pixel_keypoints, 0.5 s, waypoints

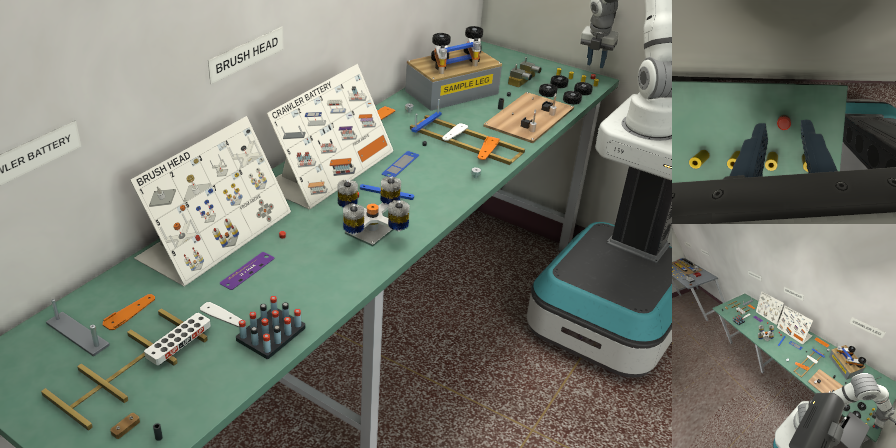R 894 -555 2822, 10 71 70, 85 30 -43, 33. Base. Camera 1239, 0 -82 -58

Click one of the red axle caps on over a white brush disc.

R759231509748273509763278509 B500500500
